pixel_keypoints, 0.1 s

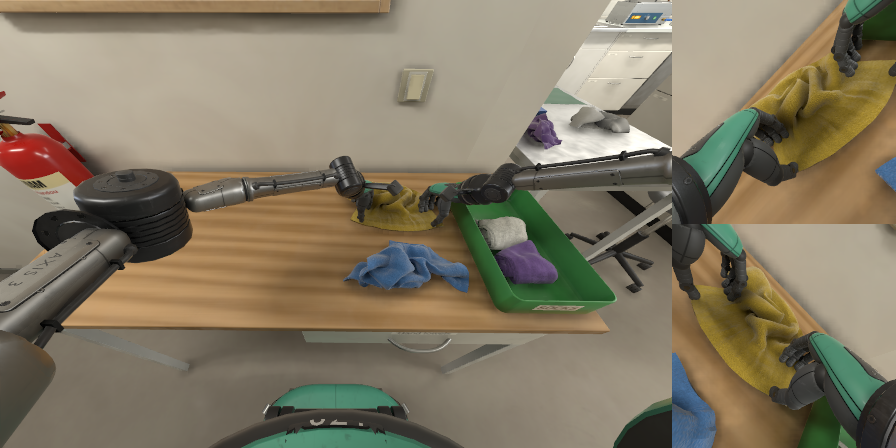R 268 -25 647, -8 66 74, -28 -73 62, 41, tips 15 19 125, 21 75 125, 4 75 125, -13 75 121, -27 78 109. L 84 -36 663, 8 68 73, -34 70 -63, 41, tips 15 -19 124, 21 -75 125, 4 -74 125, -12 -76 121, -28 -78 109. Base. Head 0 43. Camera 1317, 0 -66 -75

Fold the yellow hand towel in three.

R610438505597500501585475508i500500500m500500500r500500500l500500500 L528432505524494500531470508t500500500i500501501m500499500r500500500l500499500 B500500500
